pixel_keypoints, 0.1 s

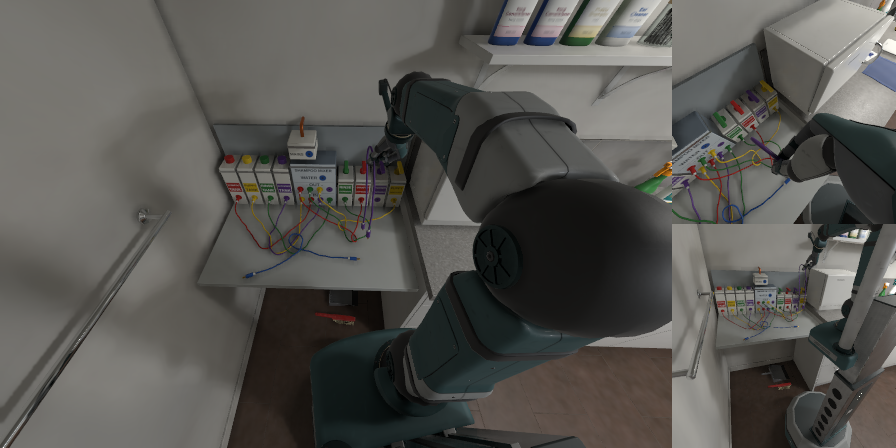R 102 -178 630, -61 27 75, 79 9 61, 0, tips 15 43 124, 17 51 126, 6 45 63. Base. Head -10 49. Camera 1660, 0 -65 -76

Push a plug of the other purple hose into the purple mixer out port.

R570369502530403497537407505t503527487i504474487m500500500 B500500500
